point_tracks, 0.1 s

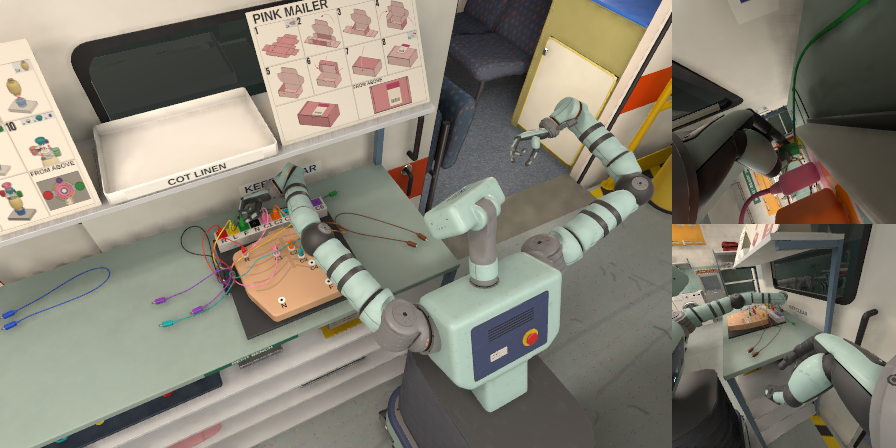R 555 -189 1323, -27 96 3, -93 -27 25, 16, tips 13 19 104, 13 59 105, 5 37 62. L -282 -7 1357, -30 93 -20, 95 28 -12, 0, tips 8 -37 100, 13 -54 106, 6 -38 53. Base. Camera 1096, -2 -65 -76
0: (530.9, 121.4, 1.319)
1: (525.7, 161.5, 1.318)
2: (513.3, 158.6, 1.327)
3: (0.013, 0.019, 0.104)
4: (0.013, 0.059, 0.105)
5: (0.005, 0.037, 0.062)
10: (256.7, 185.2, 1.381)
11: (246.8, 221.7, 1.356)
12: (240.8, 219.9, 1.358)
13: (0.008, -0.037, 0.100)
14: (0.013, -0.054, 0.106)
15: (0.006, -0.038, 0.053)
base: (0.000, 0.000, 0.000)

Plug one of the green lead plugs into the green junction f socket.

0: (530.7, 121.3, 1.319)
1: (525.5, 161.4, 1.318)
2: (513.1, 158.6, 1.327)
4: (0.013, 0.060, 0.105)
10: (256.9, 186.8, 1.386)
11: (247.3, 223.3, 1.361)
12: (241.3, 221.6, 1.363)
13: (0.020, -0.068, 0.080)
14: (0.027, -0.004, 0.065)
15: (0.006, -0.037, 0.053)
